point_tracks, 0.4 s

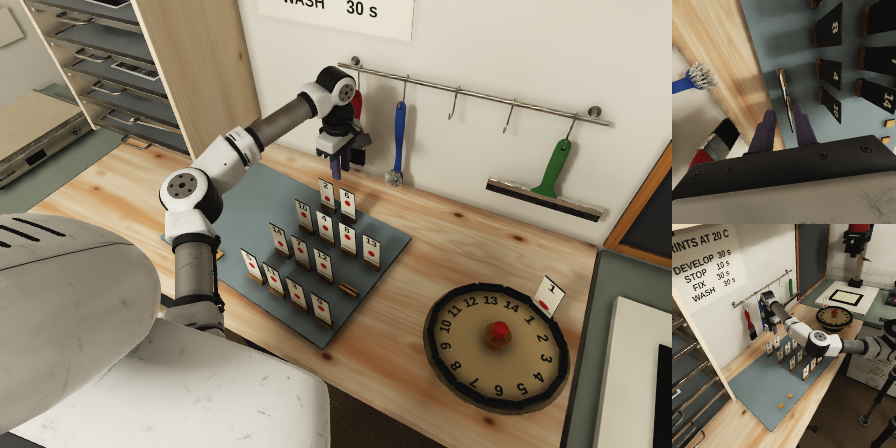R 12 -130 1015, 6 67 74, -60 62 -51, 26. Base. Camera 844, -5 -67 -74
0: (337.4, 127.9, 0.927)
1: (345.5, 164.2, 1.027)
2: (334.4, 174.7, 1.004)
base: (0.000, 0.000, 0.000)

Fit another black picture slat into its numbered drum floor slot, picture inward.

0: (321.0, 129.0, 0.968)
1: (330.2, 163.7, 1.069)
2: (319.1, 173.7, 1.046)
